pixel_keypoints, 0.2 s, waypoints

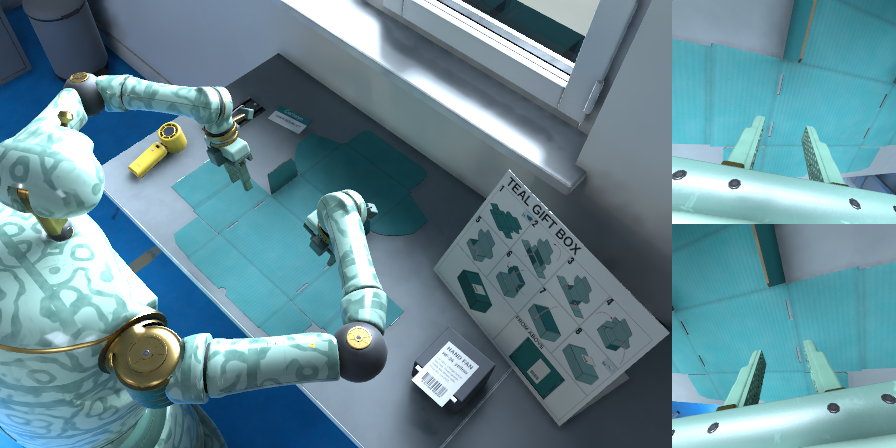R -27 59 1366, -18 39 90, 68 71 -17, 44. L -220 -100 1474, 20 71 67, 67 41 -62, 44. Base. Camera 1261, 0 -57 -82

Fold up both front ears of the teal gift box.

R485553485469572486490604482 L363391503385458509369440506 B500500500
